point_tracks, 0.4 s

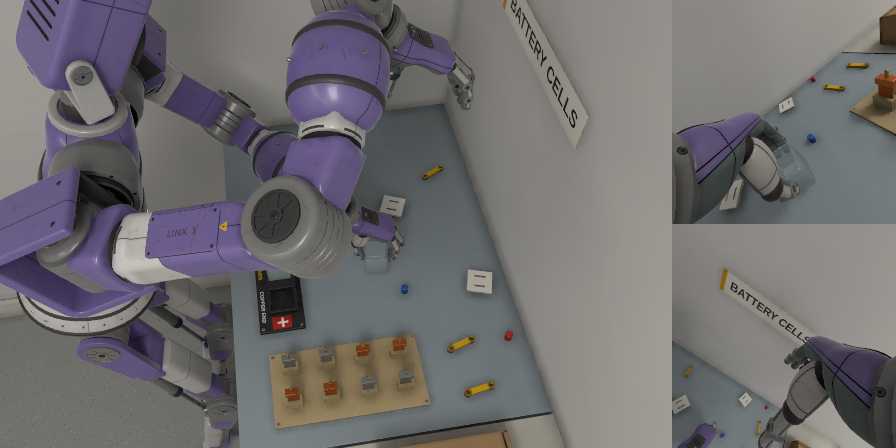R 123 -186 903, 4 58 82, 99 -14 5, 96, tips 15 -12 123, 21 106 124, 4 106 125, -13 107 122. L 86 64 1311, 5 58 81, -100 5 2, 43, tips 15 -17 124, 24 -75 125, 6 -75 125, -10 -42 57. Base. Camera 1179, -4 -58 -82
0: (425.9, 26.8, 0.805)
1: (380.3, 100.8, 0.900)
2: (458.4, 90.3, 0.906)
3: (0.015, -0.012, 0.123)
4: (0.021, 0.106, 0.124)
5: (0.004, 0.106, 0.125)
6: (-0.013, 0.107, 0.122)
10: (376.0, 220.2, 1.213)
11: (360.7, 254.0, 1.311)
12: (390.3, 252.6, 1.310)
13: (0.015, -0.017, 0.124)
14: (0.024, -0.075, 0.125)
15: (0.006, -0.075, 0.125)
16: (-0.010, -0.042, 0.057)
base: (0.000, 0.000, 0.000)

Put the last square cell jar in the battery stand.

0: (425.7, 26.5, 0.804)
1: (380.2, 100.6, 0.900)
2: (458.4, 90.1, 0.905)
10: (328.3, 233.7, 1.189)
11: (319.6, 267.2, 1.286)
12: (342.5, 265.2, 1.287)
13: (0.016, -0.036, 0.121)
14: (0.023, -0.064, 0.124)
15: (0.006, -0.065, 0.122)
